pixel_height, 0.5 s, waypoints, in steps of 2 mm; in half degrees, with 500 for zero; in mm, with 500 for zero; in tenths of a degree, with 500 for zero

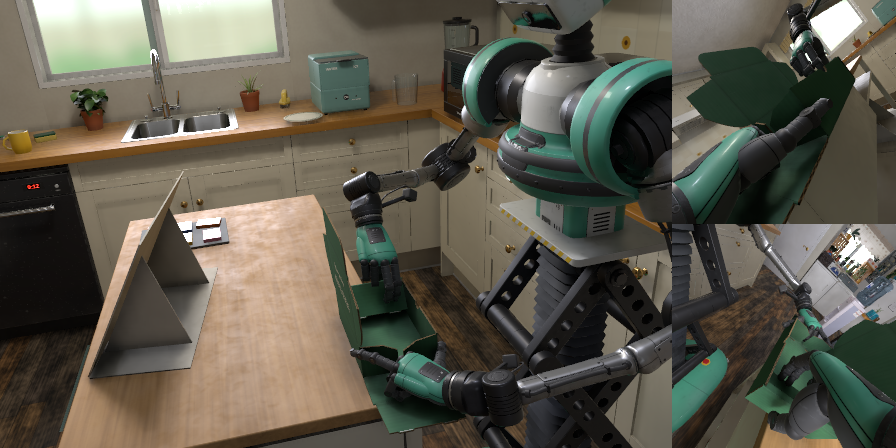R 59 601 1055, 0 100 -2, 21 -2 -98, 44, tips 15 18 125, 24 77 126, 6 77 126, -10 40 66, -22 39 60. L 56 676 822, -47 80 38, 61 60 -51, 0, tips 113 -54 57, 21 -44 62, 6 -46 60, -19 -145 97, -24 -37 54. Base. Camera 1516, -3 39 92, 100 8 0

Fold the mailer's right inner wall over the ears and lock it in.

R384292454505499501496t500504500i499498500m500499500r500500499l501500499 L395396415500500501500t497497506i499502502m500501502r504499498l500499501 B500500500
